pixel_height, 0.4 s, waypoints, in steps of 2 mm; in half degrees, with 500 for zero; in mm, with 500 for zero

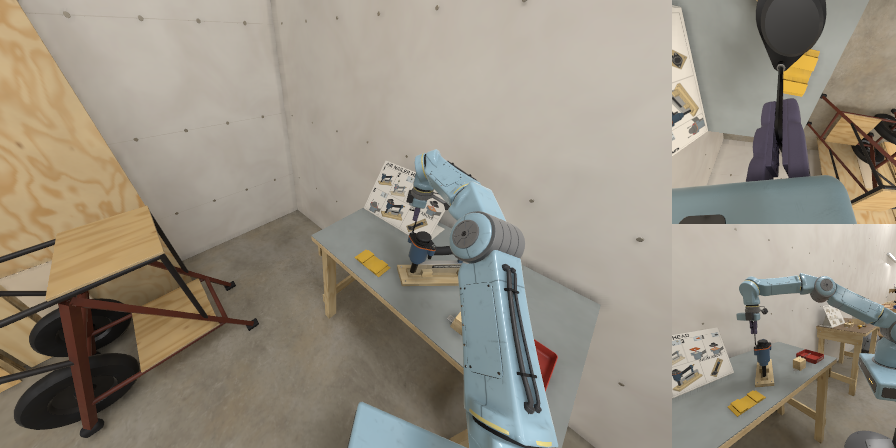R 287 486 643, 0 100 -1, -40 -1 -91, 4. Camera 1582, 0 63 78, 100 0 0

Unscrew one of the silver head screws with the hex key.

R415215548500599499496
